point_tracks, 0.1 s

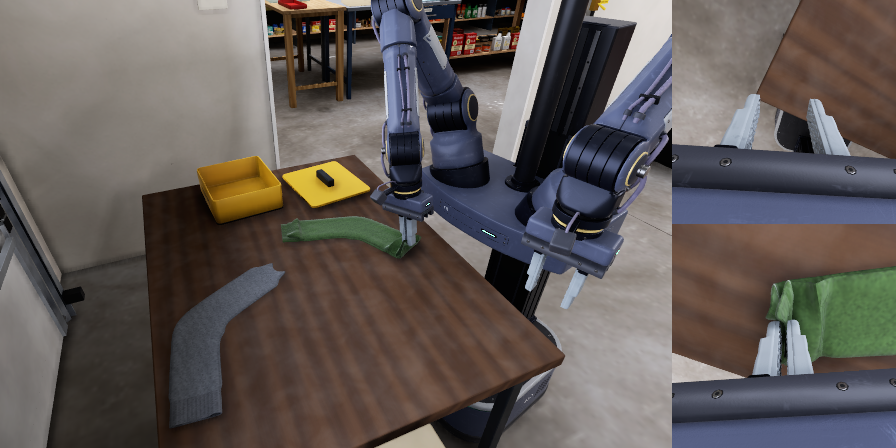R 173 36 981, 12 87 47, -69 -27 67, 5. L 328 102 633, 0 82 57, -71 -40 58, 44. Base. Camera 631, -1 -82 -57
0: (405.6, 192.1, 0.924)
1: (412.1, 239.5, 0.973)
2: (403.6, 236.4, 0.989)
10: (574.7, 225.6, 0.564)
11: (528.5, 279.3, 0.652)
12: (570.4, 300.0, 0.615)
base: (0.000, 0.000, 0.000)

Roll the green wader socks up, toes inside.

0: (389.7, 186.8, 0.954)
1: (405.5, 234.0, 0.981)
2: (398.3, 233.4, 0.998)
10: (574.2, 225.3, 0.565)
11: (528.2, 279.1, 0.652)
12: (570.1, 299.7, 0.615)
